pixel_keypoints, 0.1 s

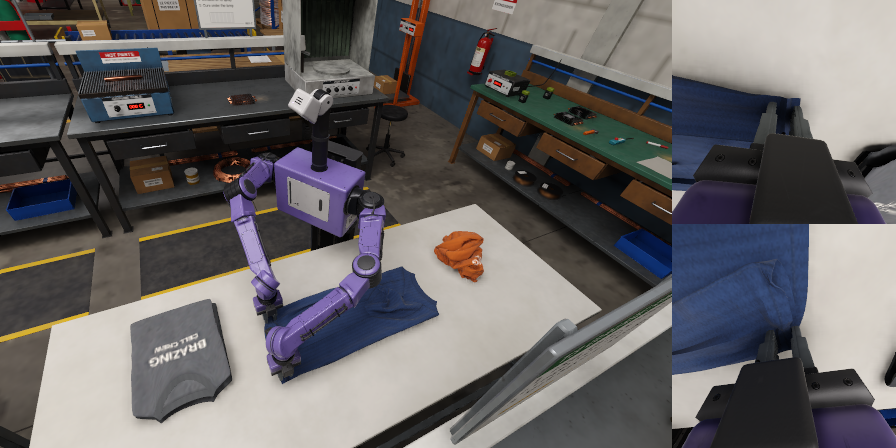R -246 348 1189, -7 74 67, -90 24 -36, 23. L -166 488 1042, -7 74 67, -90 24 -36, 23. Base. Camera 1909, 7 -74 -67

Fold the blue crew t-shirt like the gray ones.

R432610503439635502431640505 L448696504445723505455717502 B500500500
